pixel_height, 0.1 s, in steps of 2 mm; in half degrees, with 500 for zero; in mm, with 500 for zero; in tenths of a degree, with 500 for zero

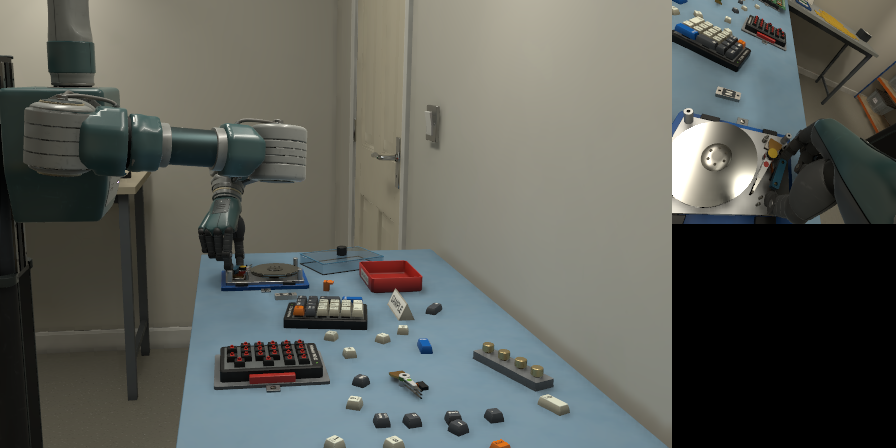R -196 367 1390, 14 99 -4, -20 -2 -98, 26, tips 15 17 124, 15 74 125, 7 44 74, -10 40 66, -21 40 59. Base. Camera 1246, 0 20 98, 100 -1 0

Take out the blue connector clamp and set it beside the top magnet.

R234267438499500500485t500505500i500497500m500500501r500500499l500500500
